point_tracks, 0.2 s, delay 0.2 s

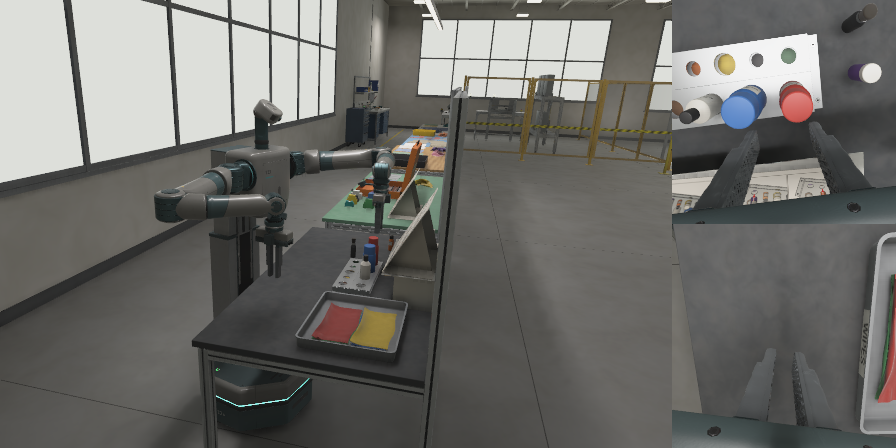R -223 178 1714, -4 96 29, 91 15 -38, 20. L 189 20 2108, -3 96 29, 24 -27 93, 60. Base. Camera 832, 3 -96 -29
0: (273.3, 241.0, 1.679)
1: (268.6, 271.3, 1.722)
2: (278.2, 273.4, 1.706)
10: (379.0, 201.3, 2.074)
11: (378.8, 225.1, 2.146)
12: (376.0, 230.1, 2.071)
base: (0.000, 0.000, 0.000)

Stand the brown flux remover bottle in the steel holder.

0: (273.3, 240.9, 1.679)
1: (268.6, 271.3, 1.722)
2: (278.1, 273.4, 1.706)
10: (386.1, 198.4, 2.139)
11: (382.0, 221.4, 2.211)
12: (387.3, 226.4, 2.136)
